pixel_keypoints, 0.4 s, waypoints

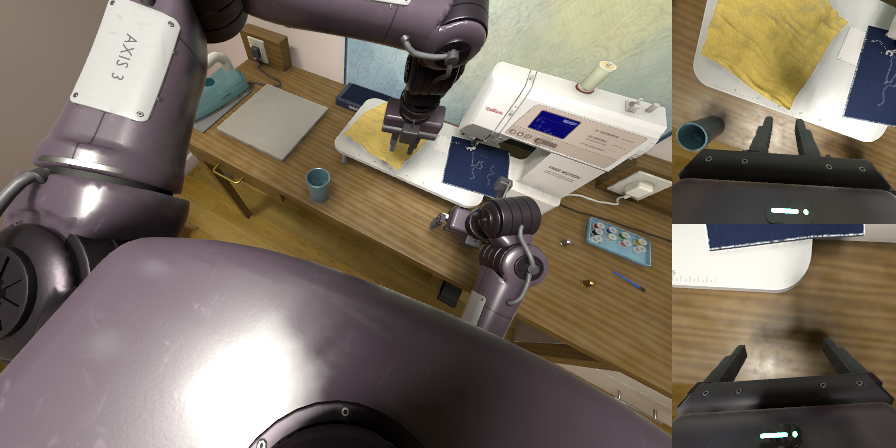R 312 22 578, 12 16 98, 93 34 -17, 110. L 160 -187 545, 6 24 97, 96 23 -12, 32. Camera 1335, 0 -44 -90

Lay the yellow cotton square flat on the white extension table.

R643501500594499500645524501 L578329473585388475544376486
